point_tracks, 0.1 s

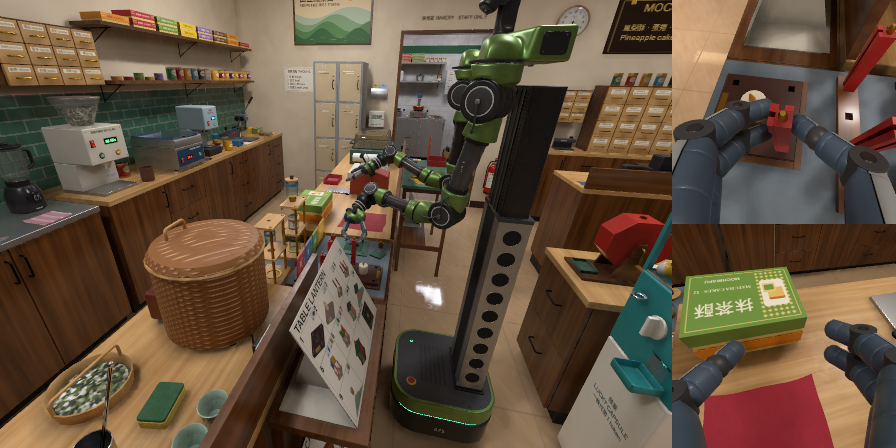R 83 -256 1667, -75 29 60, 41 -50 76, 65, tips 0 -42 145, 12 41 146, -12 41 146. L 72 72 1248, -7 90 -42, -99 0 16, 12, tips 0 12 145, 12 -17 147, -12 -16 146. Base. Camera 1611, 1 -91 -42
0: (368.5, 166.5, 1.596)
1: (347.4, 178.5, 1.635)
2: (353.3, 172.4, 1.700)
3: (0.000, -0.042, 0.145)
4: (0.012, 0.041, 0.146)
5: (-0.012, 0.041, 0.146)
10: (354.0, 214.2, 1.299)
11: (348.9, 240.8, 1.251)
12: (356.7, 240.9, 1.246)
13: (0.000, 0.012, 0.145)
14: (0.012, -0.017, 0.147)
15: (-0.012, -0.016, 0.146)
base: (0.000, 0.000, 0.000)

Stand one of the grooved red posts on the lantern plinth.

10: (354.0, 215.4, 1.301)
11: (350.3, 242.0, 1.252)
12: (355.2, 242.0, 1.249)
13: (0.000, -0.010, 0.134)
14: (0.012, 0.003, 0.138)
15: (-0.012, 0.003, 0.138)
